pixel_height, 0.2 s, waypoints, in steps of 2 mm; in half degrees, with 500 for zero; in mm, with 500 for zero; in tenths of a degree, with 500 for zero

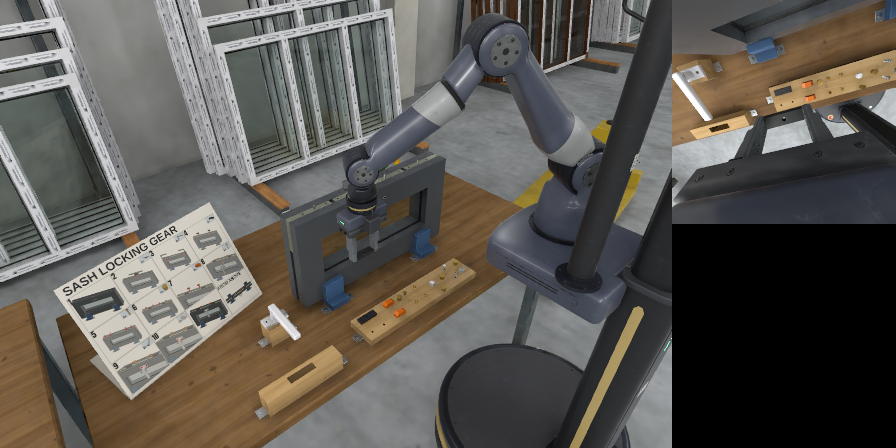R 28 658 827, 1 100 0, 80 0 60, 53. Base. Camera 1629, -3 57 82, 100 6 0

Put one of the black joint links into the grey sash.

R349213521500499500490
